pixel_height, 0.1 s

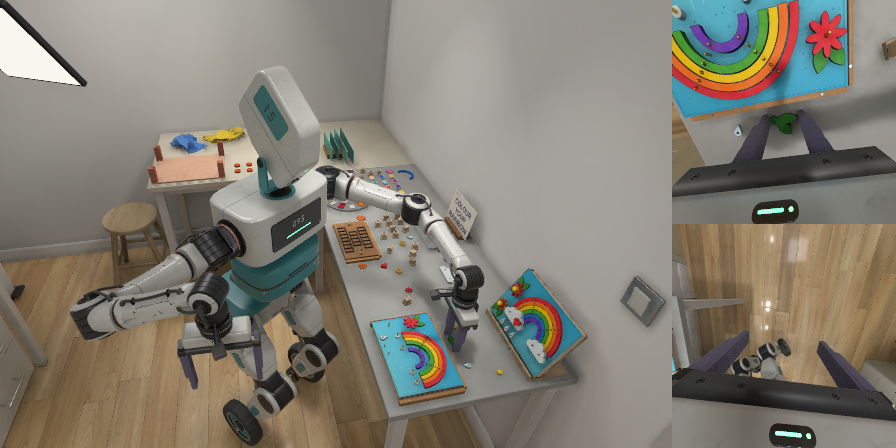R -222 832 559, 0 100 0, -98 0 -18, 128. L 377 1051 845, 0 100 0, -17 0 99, 53. Base. Camera 1064, 1 59 81, 100 -2 0

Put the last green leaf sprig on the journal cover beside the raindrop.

L451339013500500500489 B500500500
